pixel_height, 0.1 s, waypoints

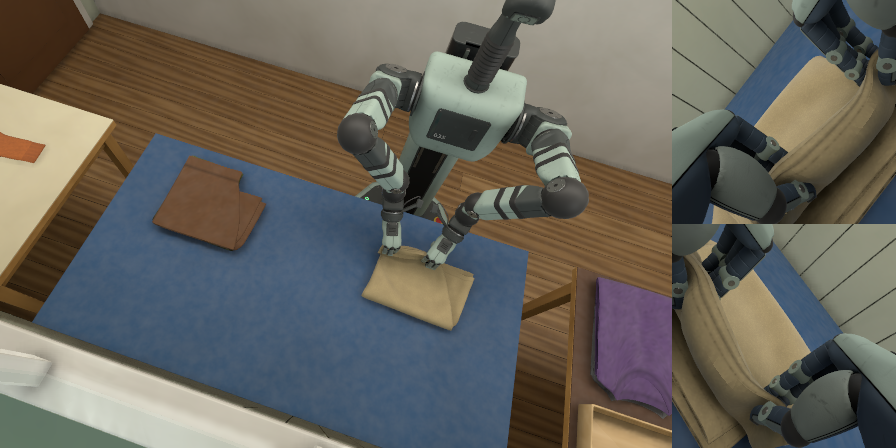R 260 1125 436, 8 98 -17, -6 -16 -98, 4, tips 15 23 104, 18 40 105, 4 39 106, -11 39 102. L 360 1126 404, -16 98 -9, 52 17 84, 2, tips 14 -23 104, 18 -37 104, 3 -36 104, -10 -38 102. Base. Camera 1175, 7 91 42, 100 -7 0

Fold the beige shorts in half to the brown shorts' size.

R391247036500500500496t503540479i496476485m501487492r500500500 L424257035500500500498t504461480i496521487m502509494r500501499 B500500500
